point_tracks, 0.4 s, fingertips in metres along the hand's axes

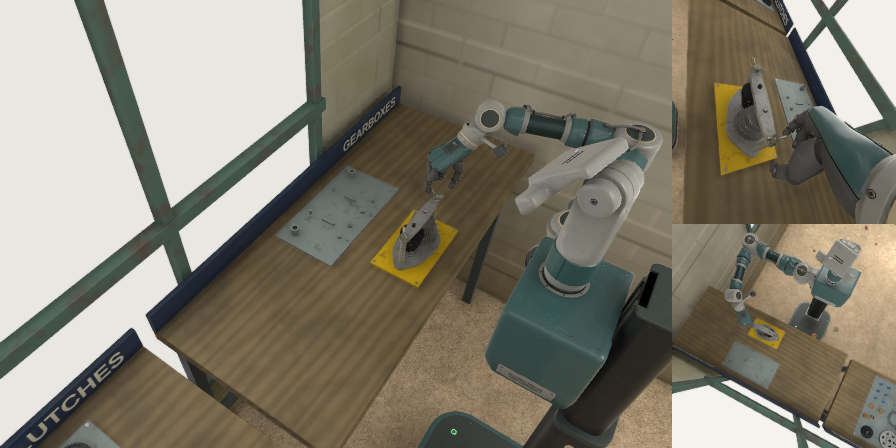R 277 -98 1387, 0 68 73, -96 19 -18, 30, tips 14 18 124, 15 82 126, 6 44 74, -10 40 66, -21 39 59. Base. Camera 1091, 0 -68 -73
0: (447.4, 150.3, 1.299)
1: (448.9, 184.2, 1.392)
2: (431.4, 187.7, 1.383)
3 thumb: (0.014, 0.018, 0.124)
4 index: (0.015, 0.082, 0.126)
5 middle: (0.006, 0.044, 0.074)
6 ring: (-0.010, 0.040, 0.066)
7 little: (-0.021, 0.039, 0.059)
base: (0.000, 0.000, 0.000)

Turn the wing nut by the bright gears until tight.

0: (453.8, 148.5, 1.306)
1: (454.5, 182.4, 1.398)
2: (437.8, 185.6, 1.389)
3 thumb: (0.015, 0.018, 0.124)
4 index: (0.014, 0.076, 0.125)
